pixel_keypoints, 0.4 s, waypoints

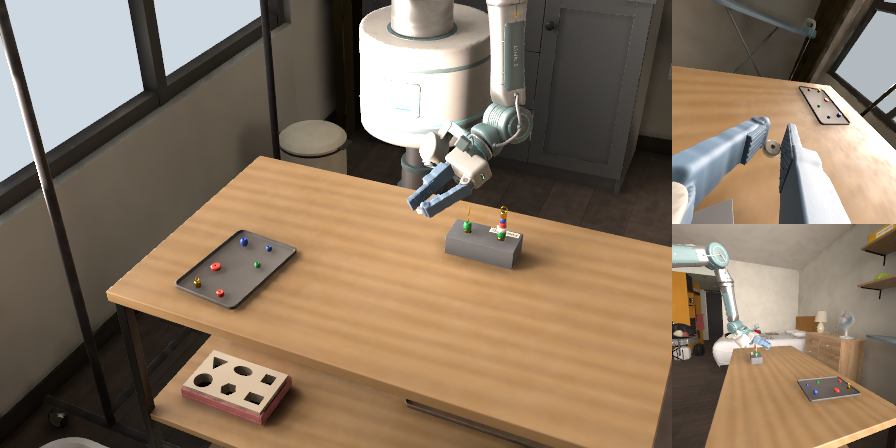R 157 -41 1600, -75 65 -12, -56 -52 65, 19. Base. Camera 989, -3 -83 -56

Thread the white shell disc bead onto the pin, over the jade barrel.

R663394504625459505613447503
